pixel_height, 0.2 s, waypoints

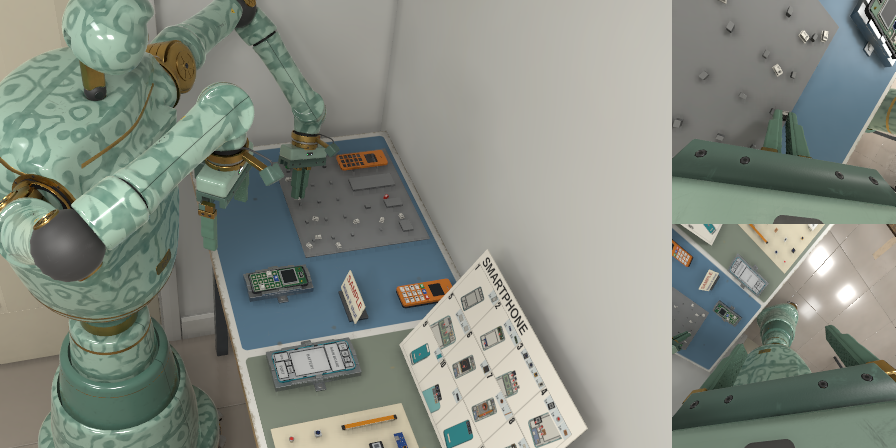R -105 955 998, -1 100 0, -31 0 -95, 110. L 9 1421 1585, -7 91 -41, -79 -30 -53, 7. Base. Camera 1465, 5 69 72, 100 -7 0

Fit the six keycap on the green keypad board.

R225217510 L295197063505507501500 B500500500
